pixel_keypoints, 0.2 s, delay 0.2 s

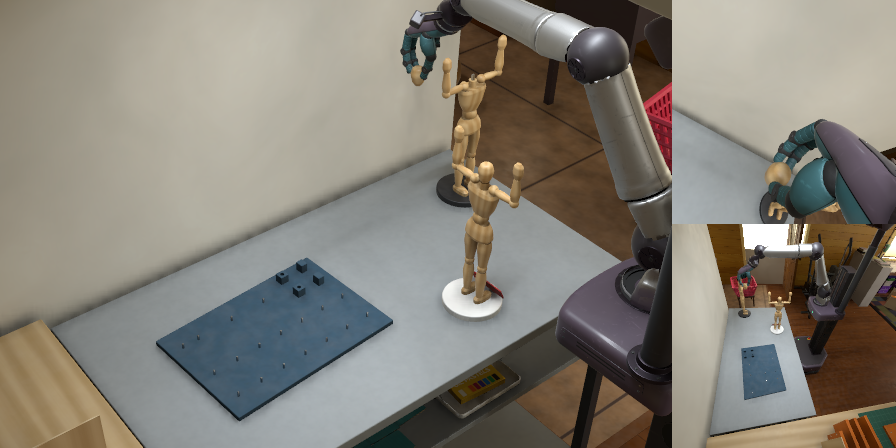R 171 -320 2177, -3 81 59, -55 -51 66, 20, tips 15 29 124, 24 65 125, 5 64 125, -10 43 56, -22 42 51. Base. Camera 1517, 0 -79 -61

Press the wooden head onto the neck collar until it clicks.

R620146527618224529610217524t504531487i497484494m500483493r500499500l501500500 B500500500
